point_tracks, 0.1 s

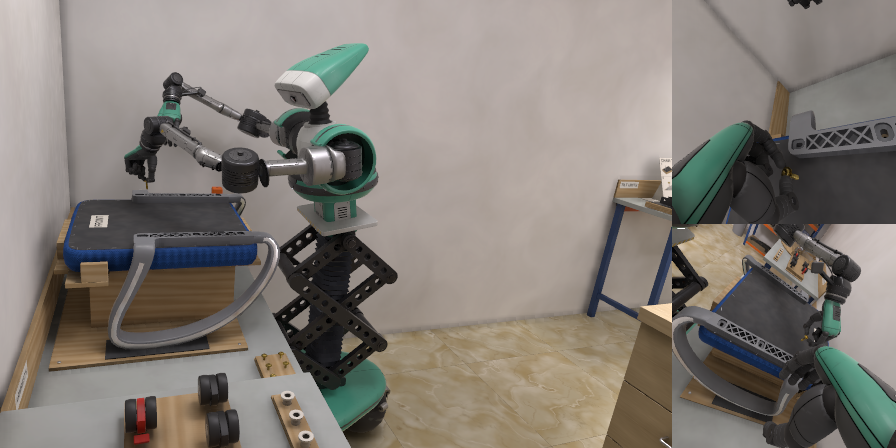R -572 -294 1823, -9 95 30, 20 31 -93, 56, tips 15 12 124, 21 82 125, 4 82 125, -13 83 121, -28 84 110. L -594 -127 1601, -10 95 29, 75 26 -61, 3, tips 18 -33 106, 18 -58 108, 6 -43 70, -10 -41 63, -21 -39 57. Base. Camera 739, 10 -95 -30
0: (173.7, 105.8, 1.787)
1: (174.7, 138.4, 1.858)
2: (172.7, 142.0, 1.788)
3: (0.015, 0.012, 0.124)
4: (0.021, 0.082, 0.125)
5: (0.004, 0.082, 0.125)
6: (-0.013, 0.083, 0.121)
7: (-0.028, 0.084, 0.110)
10: (143.8, 143.7, 1.566)
11: (146.0, 182.9, 1.594)
12: (142.2, 181.3, 1.608)
13: (0.018, -0.033, 0.106)
14: (0.018, -0.058, 0.108)
15: (0.006, -0.043, 0.070)
16: (-0.010, -0.041, 0.063)
17: (-0.021, -0.039, 0.057)
base: (0.000, 0.000, 0.000)

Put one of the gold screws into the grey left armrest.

0: (173.8, 105.7, 1.787)
1: (174.8, 138.4, 1.859)
2: (172.8, 141.9, 1.788)
10: (137.4, 143.9, 1.596)
11: (139.2, 182.3, 1.624)
12: (135.7, 180.9, 1.636)
14: (0.019, -0.056, 0.107)
15: (0.006, -0.043, 0.071)
